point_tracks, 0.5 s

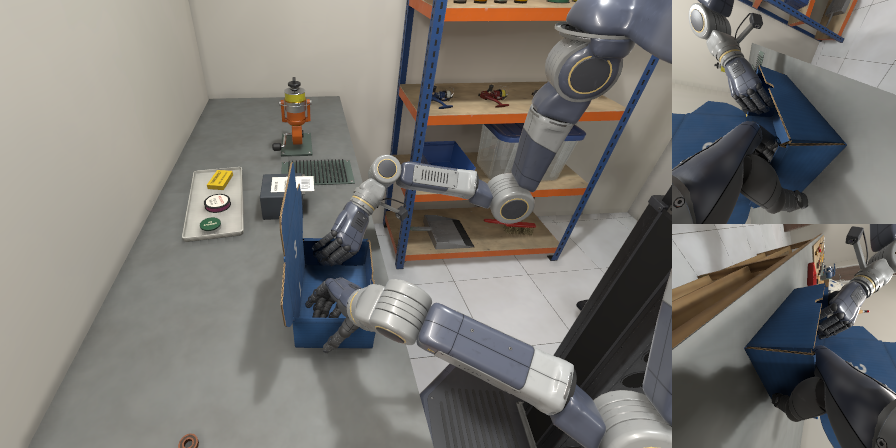R -22 78 863, -69 56 46, -1 63 -78, 4, tips 17 35 125, 20 54 124, 4 54 125, -13 54 122, -28 53 109. L -15 187 702, -56 65 52, -1 62 -78, 33, tips 19 -2 125, 21 -50 123, 4 -50 122, -12 -51 118, -32 -66 113. Base. Camera 616, 1 -79 -61
0: (362.9, 227.8, 0.808)
1: (325.4, 253.2, 0.873)
2: (325.1, 260.5, 0.854)
3: (0.017, 0.035, 0.125)
4: (0.020, 0.054, 0.124)
5: (0.004, 0.054, 0.125)
6: (-0.013, 0.054, 0.122)
7: (-0.028, 0.053, 0.109)
10: (365.2, 287.0, 0.639)
11: (326.5, 335.1, 0.681)
12: (327.2, 311.4, 0.723)
13: (0.019, -0.002, 0.125)
14: (0.021, -0.050, 0.123)
15: (0.004, -0.050, 0.122)
16: (-0.012, -0.051, 0.118)
17: (-0.032, -0.066, 0.113)
base: (0.000, 0.000, 0.000)

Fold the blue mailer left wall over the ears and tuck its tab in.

0: (363.0, 230.8, 0.813)
1: (326.4, 257.1, 0.877)
2: (326.2, 263.1, 0.861)
3: (0.025, 0.060, 0.115)
4: (0.020, 0.045, 0.121)
5: (0.004, 0.049, 0.123)
6: (-0.013, 0.051, 0.121)
7: (-0.027, 0.051, 0.108)
10: (365.8, 292.3, 0.641)
11: (325.8, 341.2, 0.677)
12: (325.9, 318.3, 0.719)
13: (0.019, -0.001, 0.125)
14: (0.020, -0.047, 0.122)
15: (0.005, -0.050, 0.121)
16: (-0.012, -0.050, 0.118)
